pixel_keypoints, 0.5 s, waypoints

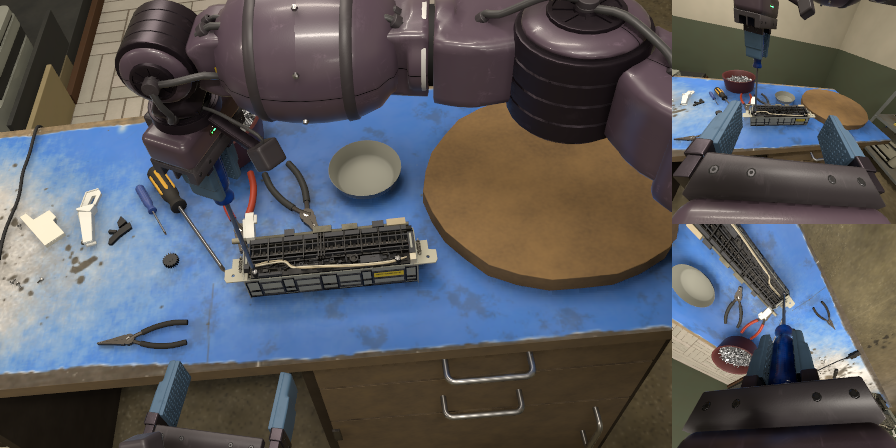R -133 -52 730, 11 58 81, -42 77 -48, 23. L -96 149 609, 16 -81 57, 98 7 -18, 94. Camera 801, -11 -58 -80

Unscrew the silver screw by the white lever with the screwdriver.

R346303499385415489373434506 L358901501455750501337730501
